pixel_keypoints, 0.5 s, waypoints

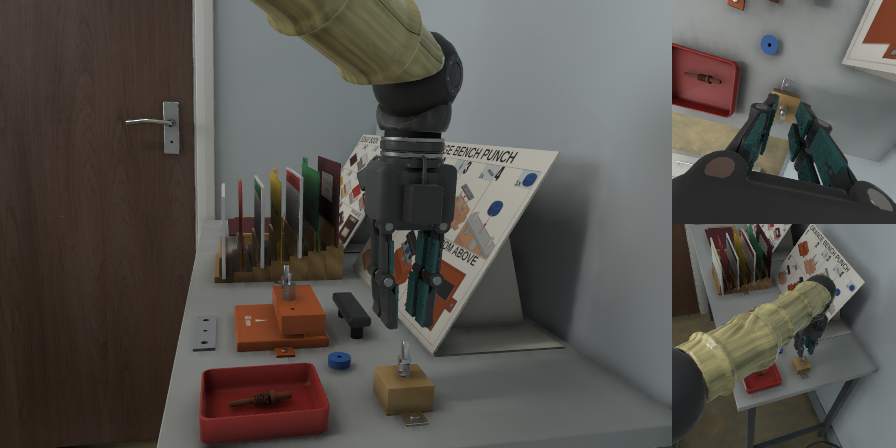R 70 83 547, -3 98 18, 98 -1 21, 25. Camera 287, 3 -98 -18

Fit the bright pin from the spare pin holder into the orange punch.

R571495514
